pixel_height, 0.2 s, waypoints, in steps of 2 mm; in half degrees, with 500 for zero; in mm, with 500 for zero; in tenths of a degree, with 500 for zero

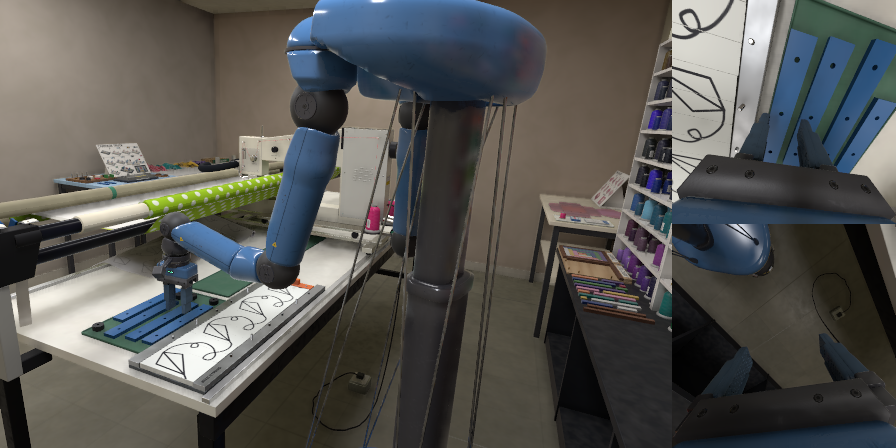R 324 493 1466, 0 100 0, -66 0 75, 94. L -402 513 1022, -2 100 1, -95 -2 31, 40. Base. Camera 1422, 1 25 97, 100 -5 0

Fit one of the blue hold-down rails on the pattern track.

R415256465 L178311446499509497500 B500500500
